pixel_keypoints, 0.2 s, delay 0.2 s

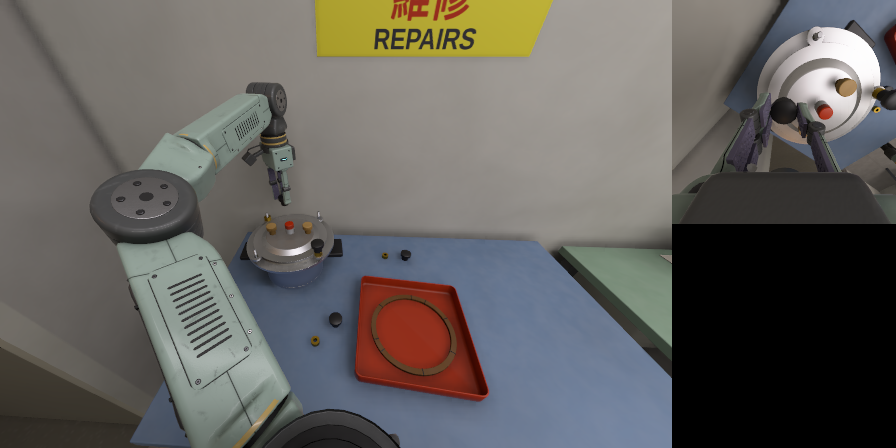R -154 -85 655, 1 79 61, 60 48 -64, 32. Base. Camera 561, 0 -79 -61

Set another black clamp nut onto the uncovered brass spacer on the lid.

R418402523422458508433464534 B500500500
